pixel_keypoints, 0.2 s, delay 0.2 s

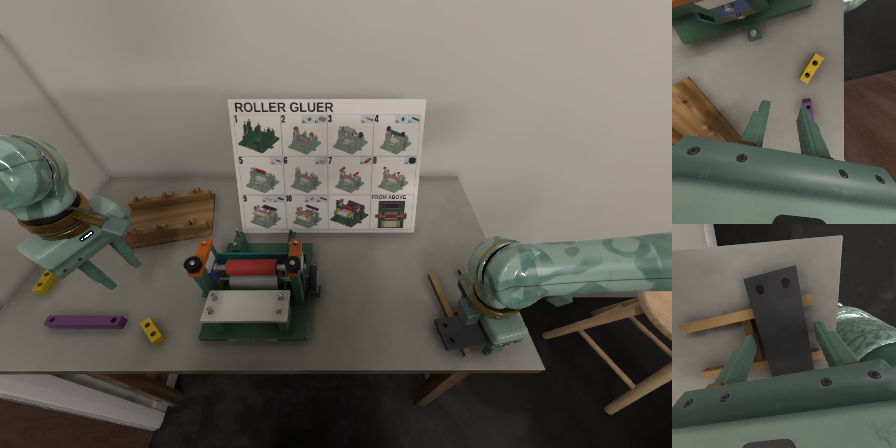R 260 188 514, 20 62 76, 17 74 -65, 74. L -362 79 469, 0 66 75, -45 67 -59, 35. Base. Head 0 49. Camera 535, 0 -66 -75

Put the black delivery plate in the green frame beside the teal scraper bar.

R654613503628617502653692503 L234498500 B500500500
